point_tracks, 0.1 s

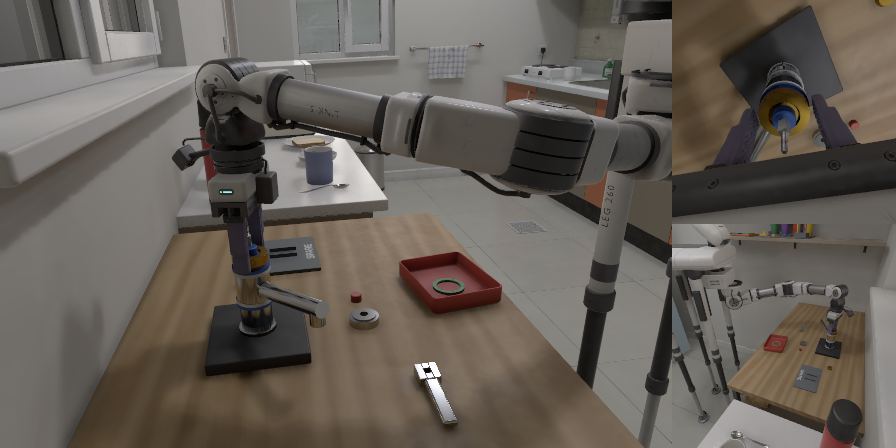R -119 41 696, 5 93 35, 14 -36 92, 58. Base. Camera 413, -5 -93 -35
0: (238.8, 168.0, 0.653)
1: (239.9, 265.1, 0.660)
2: (256.7, 241.8, 0.732)
base: (0.000, 0.000, 0.000)

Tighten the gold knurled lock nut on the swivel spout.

0: (238.8, 167.8, 0.653)
1: (245.8, 265.5, 0.657)
2: (251.2, 241.1, 0.734)
